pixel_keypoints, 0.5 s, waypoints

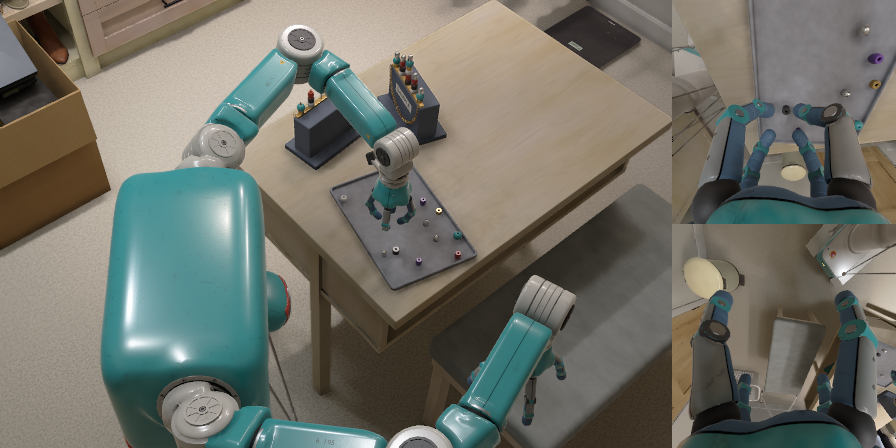R 292 247 1351, -1 62 79, -8 -78 61, 126, tips 0 -73 123, 72 0 123, 0 72 123, -72 0 123. L 116 -15 1810, -1 62 79, 27 -75 60, 32, tips 0 23 123, 23 0 123, 0 -23 123, -23 0 123. Base. Camera 1514, 1 -62 -79

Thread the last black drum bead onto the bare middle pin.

R693670500t500500500m500500500r500500500 L563465509563503509555533507t500501500i500500500m500500500r500500500 B500500500
